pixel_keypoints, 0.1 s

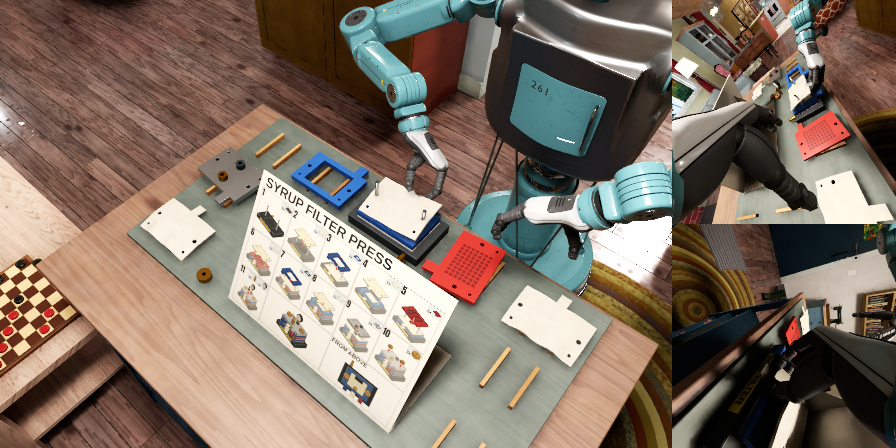R 177 -65 1234, -31 86 40, 80 46 -39, 17, tips 14 29 124, 21 62 124, 4 60 125. L 342 30 972, 3 61 79, 90 32 -28, 96, tips 15 16 121, 21 -110 122, 4 -109 123. Base. Camera 1012, -3 -61 -79

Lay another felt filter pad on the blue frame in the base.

R595382482576450499585457504t500511497i500498499m501491496 L716457500t499500500m500500500 B500500500
